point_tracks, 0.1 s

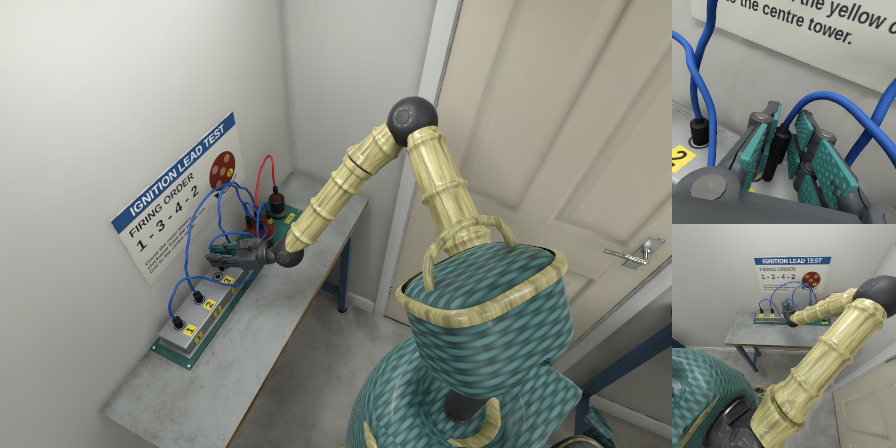R -353 94 1197, -96 7 28, 13 -75 65, 20. Base. Camera 1129, 3 -65 -76
0: (252.0, 253.1, 1.164)
1: (213.1, 260.4, 1.184)
2: (217.4, 249.6, 1.210)
base: (0.000, 0.000, 0.000)

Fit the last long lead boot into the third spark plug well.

0: (252.1, 253.7, 1.164)
1: (214.1, 258.0, 1.190)
2: (216.3, 252.5, 1.203)
